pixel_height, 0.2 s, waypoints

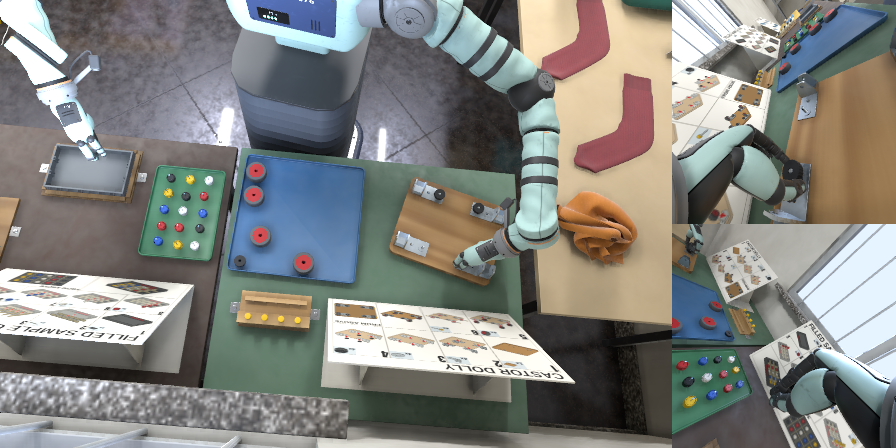R -418 846 431, 6 98 -16, 37 -18 -91, 0, tips 12 34 104, 18 42 105, 4 41 105. L 364 1028 267, 1 100 1, 91 -1 42, 15, tips 15 -21 105, 12 -59 105, 5 -37 54. Base. Camera 1065, 6 94 32, 100 -6 0

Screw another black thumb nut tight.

R098151219500500500500t500504499i500497499m500499500 L464260037499446500501t498500500i500500500m500501507 B500500500
